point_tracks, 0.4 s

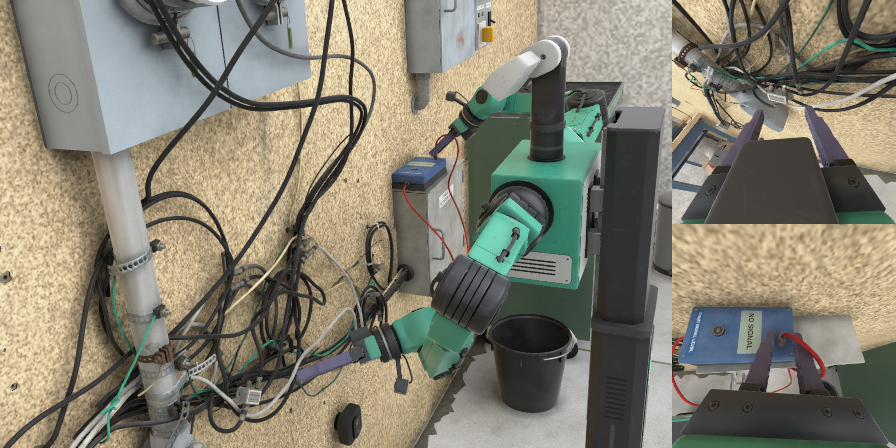R 293 -214 2031, -53 54 65, 56 -34 75, 26. L -55 269 1245, -93 35 -5, 4 23 97, 60. Camera 1550, -8 -93 -36
0: (462.4, 123.2, 1.953)
1: (431.9, 151.6, 2.014)
2: (439.1, 147.4, 2.048)
10: (367.1, 349.3, 1.251)
11: (306.2, 374.1, 1.284)
12: (302.6, 373.1, 1.206)

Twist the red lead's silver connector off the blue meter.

0: (449.2, 126.5, 1.924)
1: (428.2, 150.2, 2.023)
2: (442.4, 147.7, 2.037)
10: (366.7, 349.2, 1.251)
11: (305.9, 374.0, 1.285)
12: (302.3, 373.0, 1.207)
